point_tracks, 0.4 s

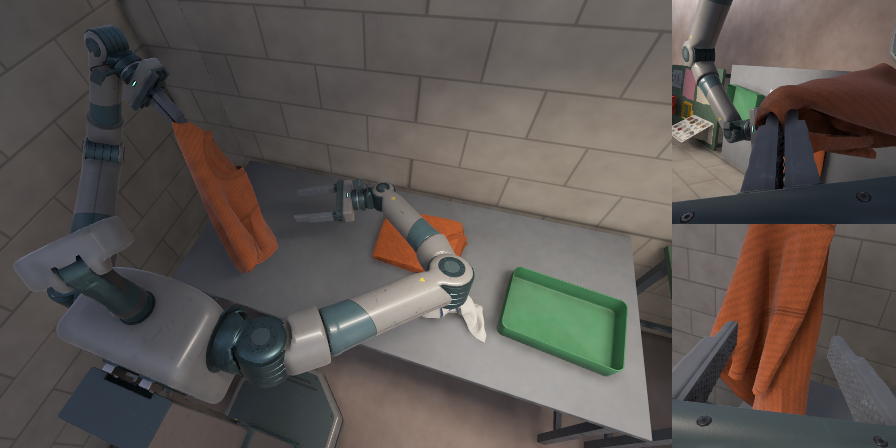R -110 -58 1104, -98 9 18, 3 -82 57, 90. L -370 -232 892, 64 73 22, -70 44 57, 3. Base. Camera 1342, -10 -57 -81
0: (337.4, 200.5, 1.082)
1: (297.7, 218.6, 1.072)
2: (300.9, 190.7, 1.135)
10: (150.9, 91.2, 0.865)
11: (185.2, 133.0, 0.899)
12: (189.4, 127.6, 0.886)
base: (0.000, 0.000, 0.000)

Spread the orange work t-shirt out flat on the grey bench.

0: (337.3, 200.5, 1.082)
1: (297.7, 218.6, 1.072)
2: (300.9, 190.7, 1.135)
10: (150.4, 91.4, 0.865)
11: (184.9, 132.8, 0.897)
12: (188.6, 128.1, 0.886)
